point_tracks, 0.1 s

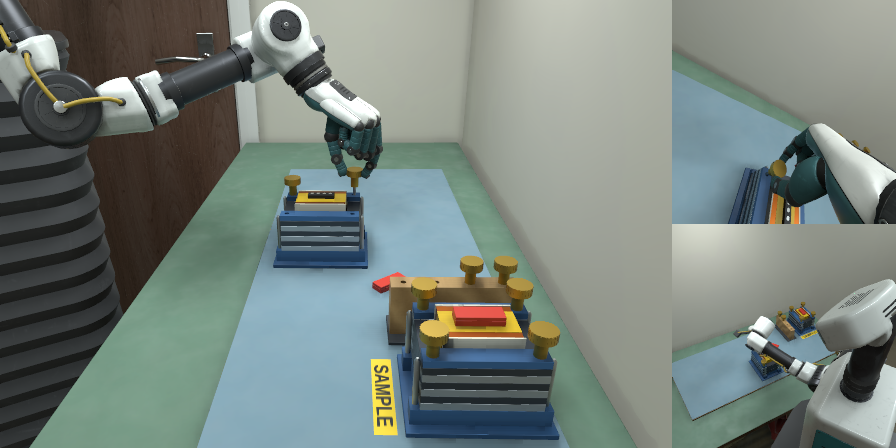R 28 -84 823, 1 91 41, 96 11 -27, 11, tips 16 29 124, 16 64 125, 7 45 63, -10 43 56, -22 42 51. Base. Camera 398, -1 -91 -41
0: (353.5, 88.4, 0.773)
1: (343.7, 167.1, 0.827)
2: (363.2, 168.8, 0.819)
3: (0.016, 0.029, 0.124)
4: (0.016, 0.064, 0.125)
5: (0.007, 0.045, 0.063)
6: (-0.010, 0.043, 0.056)
7: (-0.022, 0.042, 0.051)
base: (0.000, 0.000, 0.000)

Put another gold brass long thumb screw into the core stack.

0: (353.5, 88.4, 0.773)
1: (342.4, 167.0, 0.827)
2: (364.8, 168.8, 0.818)
3: (0.016, 0.025, 0.124)
4: (0.016, 0.068, 0.125)
7: (-0.021, 0.042, 0.051)
